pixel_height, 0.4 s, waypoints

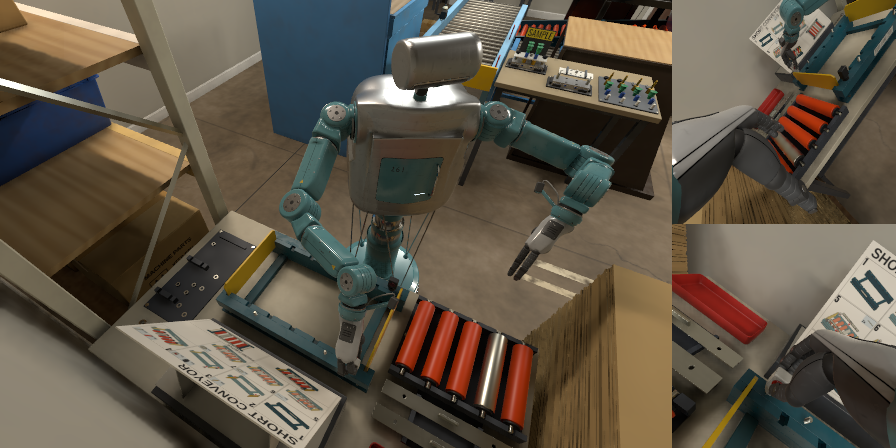R 56 817 256, 16 98 -11, -42 -3 -91, 14, tips 15 32 124, 21 61 125, 4 60 126. L 500 695 478, 0 100 0, 69 0 72, 96, tips 15 12 123, 21 -106 124, 4 -106 125. Base. Camera 941, 1 76 65, 100 -1 0

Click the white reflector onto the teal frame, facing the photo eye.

R354362114500496501486t501523491i499485495m501489495 L522259246 B500500500
